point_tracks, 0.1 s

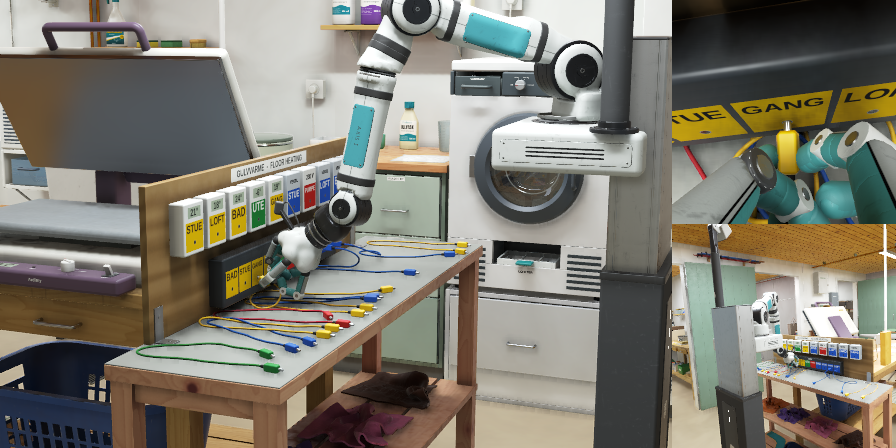R -150 113 2235, -71 57 42, 70 63 34, 39, tips 0 28 101, 9 14 137, 16 22 108, -16 22 109, -13 2 142. Base. Camera 562, 0 -98 -18
0: (303.3, 244.7, 2.185)
1: (253.0, 268.4, 2.225)
2: (273.6, 285.7, 2.245)
3: (0.000, 0.028, 0.101)
4: (0.009, 0.014, 0.137)
5: (0.016, 0.022, 0.108)
6: (-0.016, 0.022, 0.109)
7: (-0.013, 0.002, 0.142)
base: (0.000, 0.000, 0.000)

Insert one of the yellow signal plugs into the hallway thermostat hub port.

0: (303.5, 244.3, 2.191)
1: (252.2, 268.3, 2.225)
2: (272.1, 285.3, 2.247)
3: (0.000, 0.028, 0.100)
4: (0.003, 0.008, 0.136)
6: (-0.016, 0.022, 0.108)
7: (-0.004, 0.002, 0.137)
